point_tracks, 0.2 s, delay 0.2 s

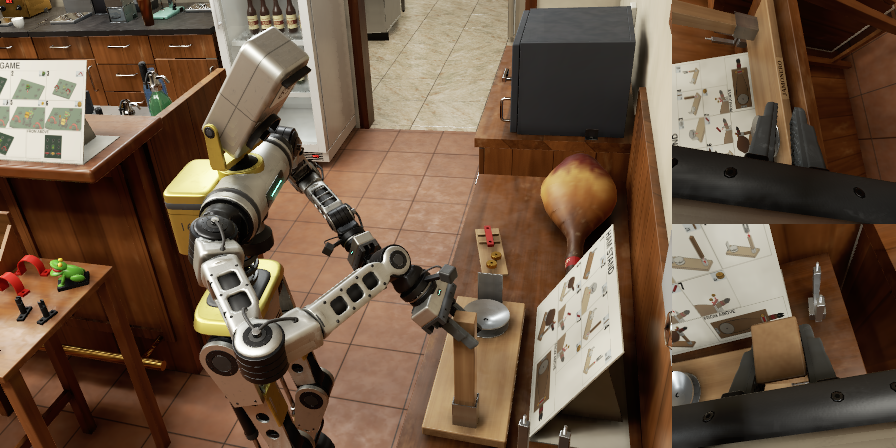R 255 207 1257, 75 65 13, -32 53 -79, 32. L 113 145 1642, 48 76 -43, -12 54 83, 15. Base. Camera 1122, -11 -84 -53
0: (424.1, 293.1, 1.241)
1: (473.3, 324.6, 1.277)
2: (469.0, 342.8, 1.236)
10: (356.6, 244.2, 1.694)
11: (379.7, 285.6, 1.657)
12: (382.3, 278.9, 1.628)
base: (0.000, 0.000, 0.000)

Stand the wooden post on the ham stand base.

0: (423.9, 297.2, 1.246)
1: (472.5, 329.9, 1.279)
2: (469.0, 344.7, 1.247)
10: (356.6, 244.1, 1.694)
11: (379.6, 285.5, 1.657)
12: (382.2, 278.8, 1.628)
